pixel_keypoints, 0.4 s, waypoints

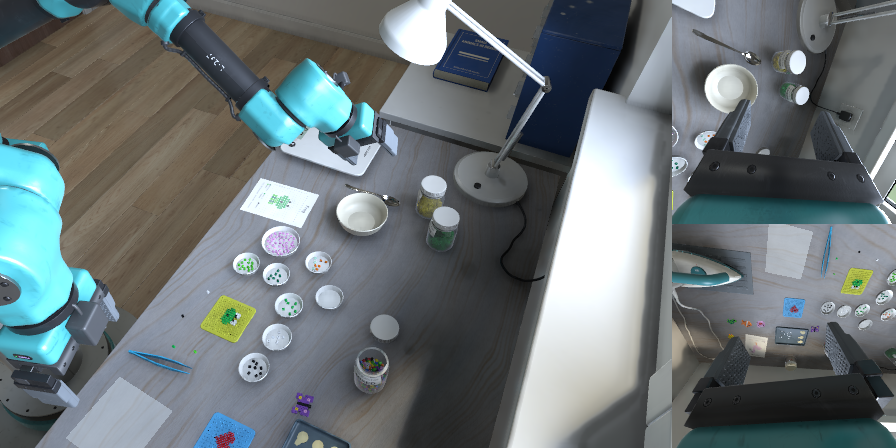R -288 144 589, -1 64 77, 15 -76 64, 94. L 66 -139 970, 57 38 73, 81 -13 -57, 75. Camera 1615, 1 -64 -77

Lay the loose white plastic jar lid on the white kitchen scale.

R199603500 L504437494565496461537470487
